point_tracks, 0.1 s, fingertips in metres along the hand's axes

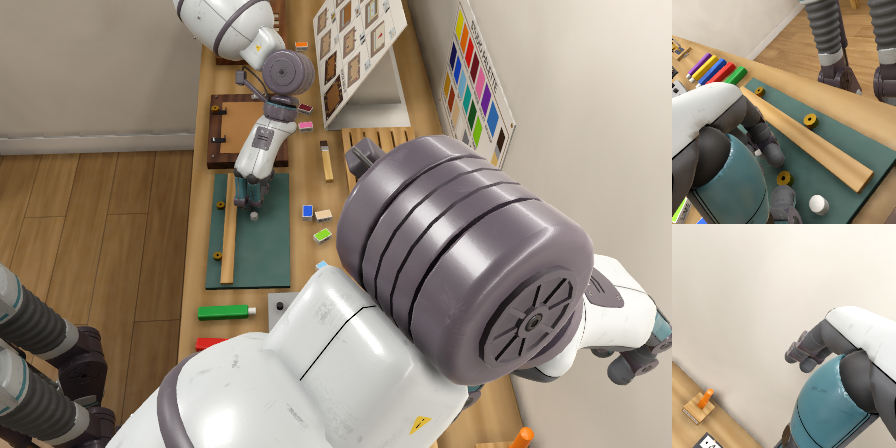R 146 114 497, -4 64 76, 94 -24 25, 119, tips 21 -14 152, 30 130 154, 6 130 155. L -154 -54 1313, -4 66 75, 34 -70 63, 10, tips 24 -37 133, 26 -80 135, 8 -54 92. Base. Camera 988, 4 -64 -76
0: (583.0, 282.9, 0.405)
1: (447.2, 404.0, 0.480)
2: (609.4, 349.3, 0.514)
3 thumb: (0.021, -0.014, 0.152)
4 index: (0.030, 0.130, 0.154)
5 middle: (0.006, 0.130, 0.155)
10: (253.7, 150.4, 1.222)
11: (259.9, 190.2, 1.322)
12: (253.5, 200.6, 1.303)
13 thumb: (0.024, -0.037, 0.133)
14 index: (0.026, -0.080, 0.135)
15 middle: (0.008, -0.054, 0.092)
base: (0.000, 0.000, 0.000)

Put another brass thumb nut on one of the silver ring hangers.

0: (584.1, 283.5, 0.405)
1: (448.0, 404.6, 0.479)
2: (610.2, 349.9, 0.514)
10: (254.0, 153.8, 1.229)
11: (260.2, 193.1, 1.329)
12: (253.8, 203.6, 1.309)
13 thumb: (0.024, -0.036, 0.133)
14 index: (0.026, -0.081, 0.135)
15 middle: (0.008, -0.054, 0.093)
